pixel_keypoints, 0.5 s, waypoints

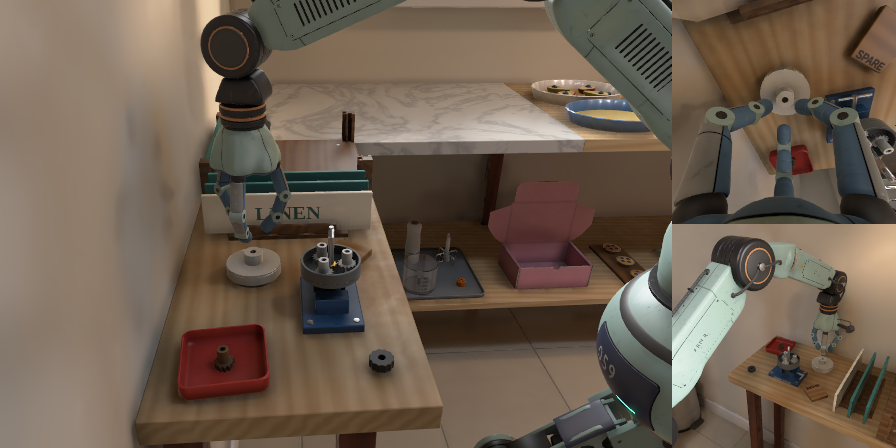R -123 1 786, -2 88 47, 79 30 -54, 30, tips 0 -23 147, 20 11 147, -20 11 146. Base. Camera 456, 1 -88 -47

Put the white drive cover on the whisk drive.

R412426527403529529432550522t500494500i505503500m495503500 B500500500
